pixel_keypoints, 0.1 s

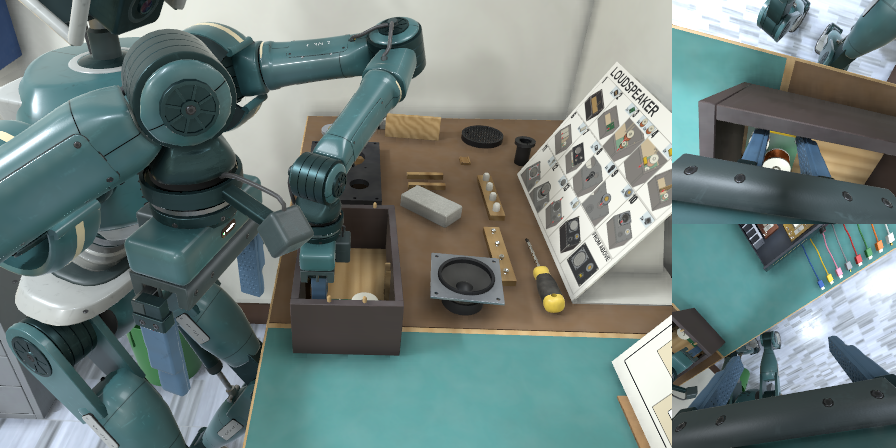R -100 85 486, 0 82 57, -38 53 -76, 110. L -24 110 894, 0 82 57, 3 -57 82, 33. Base. Camera 656, 0 -82 -57

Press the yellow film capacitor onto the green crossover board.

L482514502483600487484614517 B500500500
